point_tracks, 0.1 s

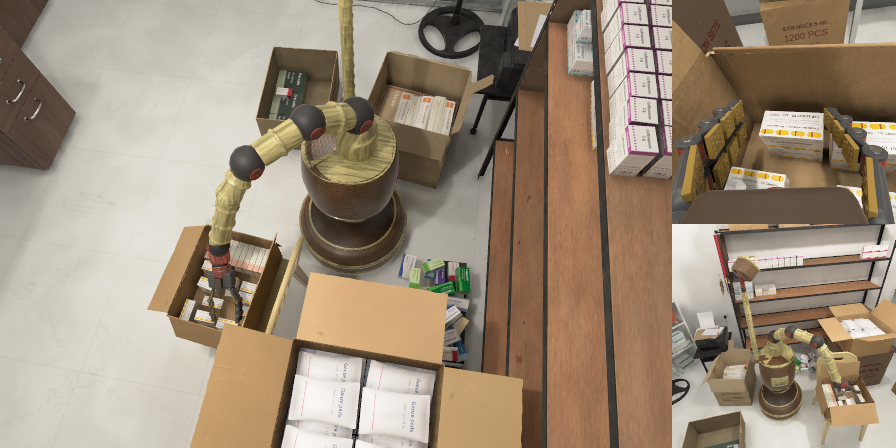R -413 350 1803, 6 98 18, -98 2 19, 88. Base. Camera 2323, -5 -41 -91
0: (221.8, 285.6, 1.782)
1: (238.5, 316.4, 1.793)
2: (211.7, 315.9, 1.814)
base: (0.000, 0.000, 0.000)

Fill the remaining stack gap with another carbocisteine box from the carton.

0: (222.7, 287.3, 1.798)
1: (239.3, 317.8, 1.809)
2: (212.7, 317.3, 1.830)
